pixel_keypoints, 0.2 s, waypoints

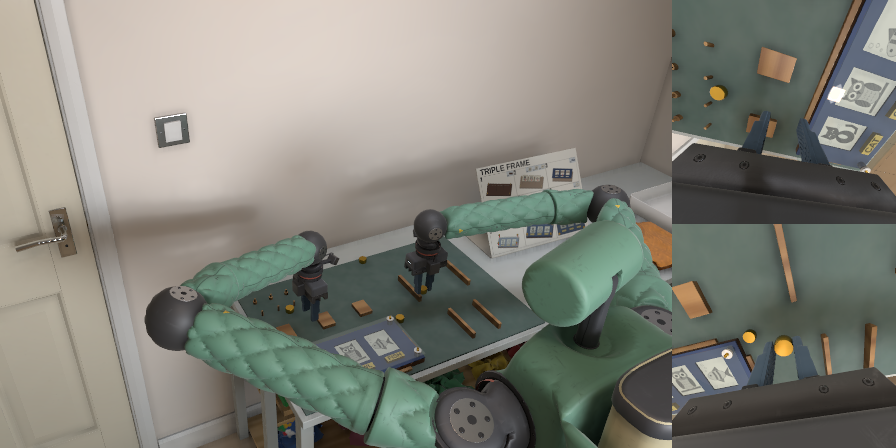R 247 180 1762, -2 84 54, 90 -22 38, 25. L -70 237 1682, -1 85 53, 51 46 -73, 38. Base. Camera 1188, 1 -85 -53

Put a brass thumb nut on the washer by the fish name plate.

R589575448584633446586621454 L489549549495609548483592547 B500500500
